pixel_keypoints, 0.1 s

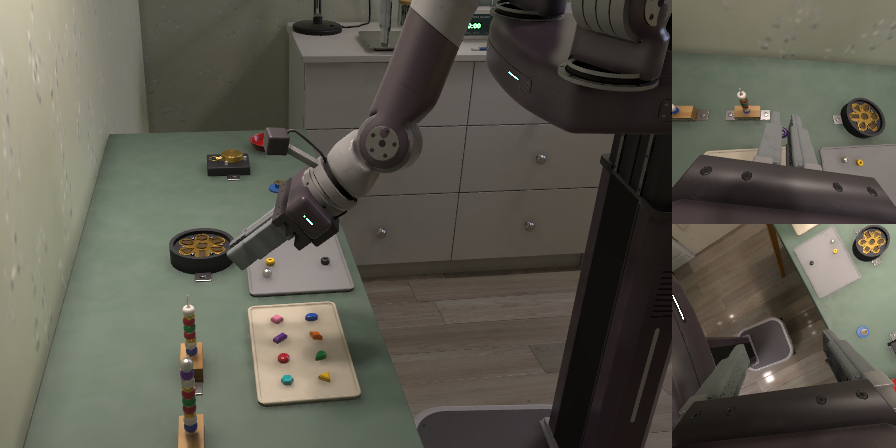R 131 -297 1223, -6 100 3, -99 -6 13, 94. L -112 33 918, -77 55 31, 3 -46 89, 12. Base. Camera 582, 3 -89 -46

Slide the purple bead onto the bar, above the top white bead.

R584125500 L465473456387558444385571454
